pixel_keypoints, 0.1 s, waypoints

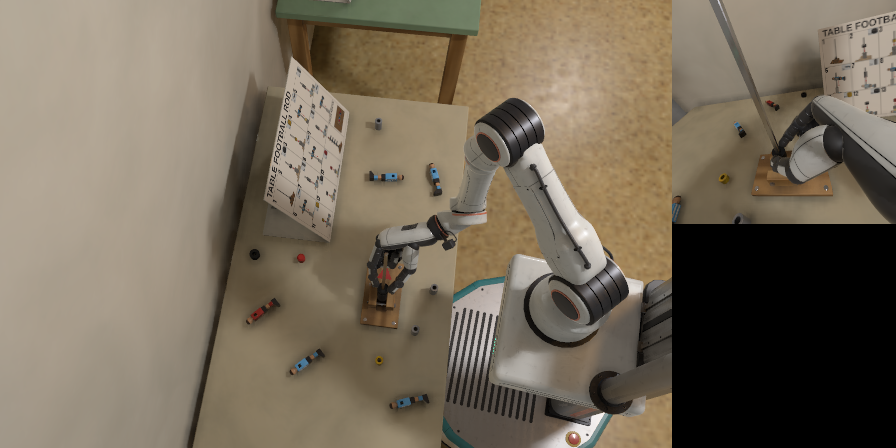R 124 153 1710, -25 87 42, -93 -34 16, 10, tips 24 45 176, 23 88 177, 10 64 89, -14 61 80, -31 59 72. Base. Camera 1759, -4 -36 -93

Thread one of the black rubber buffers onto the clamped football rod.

R561524500554587500541580501t499496500i499504500m500499501r500500500l501499501 B500500500
